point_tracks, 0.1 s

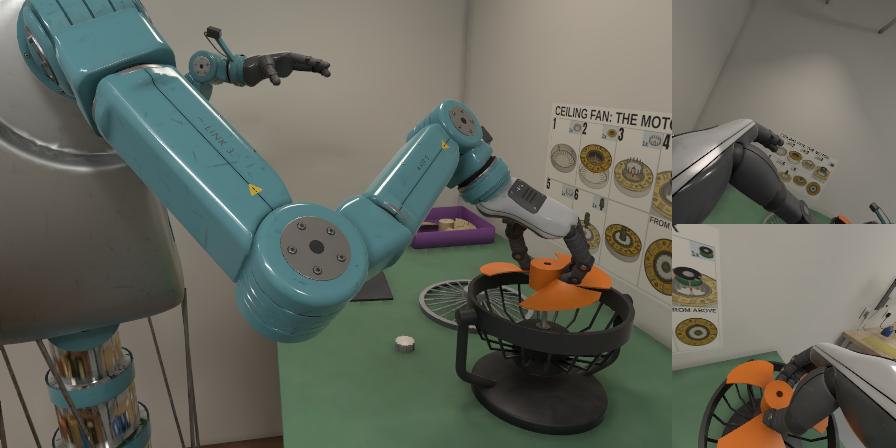R 274 56 632, 31 77 56, 73 18 -65, 36, tips 15 20 125, 23 71 125, 7 71 125. L -69 -296 963, 62 46 -64, -79 37 -49, 96, tips 15 12 123, 21 -106 124, 4 -106 125. Base. Camera 431, -2 -96 -30
0: (540.0, 191.5, 0.564)
1: (525.2, 260.7, 0.650)
2: (569.4, 271.2, 0.614)
3: (0.015, 0.020, 0.125)
4: (0.023, 0.071, 0.125)
5: (0.007, 0.071, 0.125)
10: (267.9, 58.5, 1.040)
11: (275.0, 79.8, 0.935)
12: (323.4, 66.9, 0.992)
13: (0.015, 0.012, 0.123)
14: (0.021, -0.106, 0.124)
15: (0.004, -0.106, 0.125)
base: (0.000, 0.000, 0.000)

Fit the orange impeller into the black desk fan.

0: (540.1, 191.5, 0.564)
1: (530.9, 262.1, 0.645)
2: (563.3, 269.8, 0.618)
3: (0.015, 0.025, 0.124)
4: (0.023, 0.068, 0.124)
5: (0.007, 0.069, 0.125)
10: (267.9, 58.4, 1.040)
11: (275.0, 79.8, 0.935)
12: (323.4, 66.8, 0.992)
